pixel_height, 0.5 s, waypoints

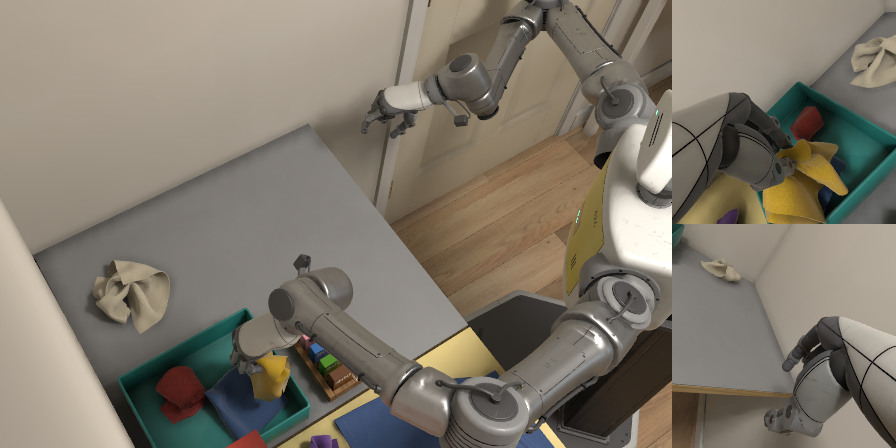R 178 1386 1095, -31 95 -1, -95 -31 -6, 34, tips 13 16 134, 16 86 135, 7 47 80, -11 43 71. L -63 1341 548, 0 100 0, 94 0 34, 0, tips 18 -48 132, 25 -63 135, 6 -62 135, -11 -59 131. Base. Camera 1504, 5 85 52, 100 -6 0

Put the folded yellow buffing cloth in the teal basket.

R380131118500500500501t500500500i500500500m500500500r500500500 L257360140506499485500t501487494i499509497m500504498r500500500 B500500500
